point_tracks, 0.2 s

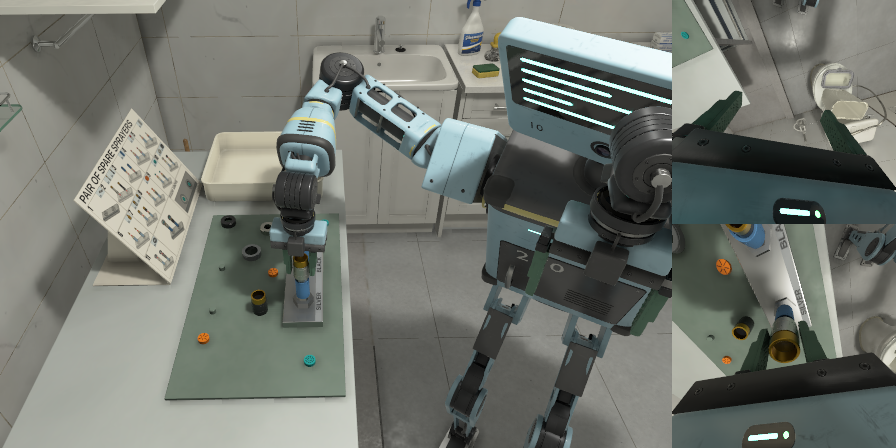R -76 96 1096, 0 77 64, 99 8 -8, 40. L 298 95 606, 0 77 64, 85 33 -40, 110. Base. Camera 912, 0 -77 -64
0: (297.5, 225.0, 1.018)
1: (286.3, 266.0, 1.098)
2: (313.6, 268.3, 1.093)
10: (618.8, 225.5, 0.529)
11: (642.5, 324.2, 0.580)
12: (528.5, 281.3, 0.632)
base: (0.000, 0.000, 0.000)

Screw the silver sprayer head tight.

0: (297.4, 224.9, 1.019)
1: (286.6, 270.8, 1.087)
2: (312.9, 263.7, 1.104)
10: (618.4, 225.2, 0.529)
11: (642.1, 323.9, 0.580)
12: (528.3, 281.1, 0.632)
